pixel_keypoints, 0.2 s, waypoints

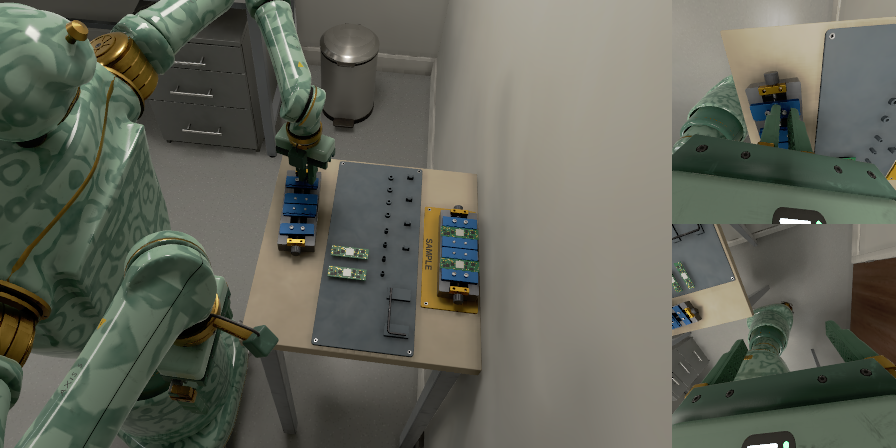R -155 166 666, -1 55 83, -13 83 -55, 110. L -61 -102 1145, 0 56 83, 91 34 -22, 12. Base. Camera 1804, 1 -55 -83

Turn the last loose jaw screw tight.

R355640500 L468370501477431500464424501 B500500500
